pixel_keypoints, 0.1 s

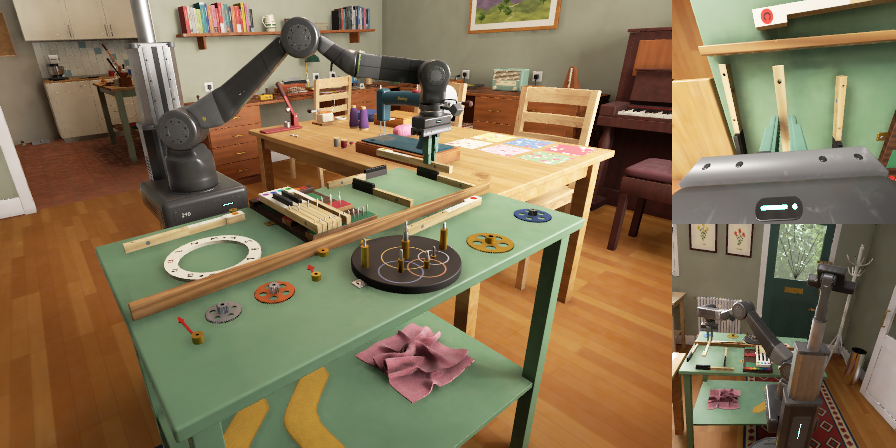R 264 -183 1174, 4 92 40, -80 27 -54, 12. Base. Camera 410, -4 -92 -39

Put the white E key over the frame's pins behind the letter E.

R579340472580405471574407476 B500500500
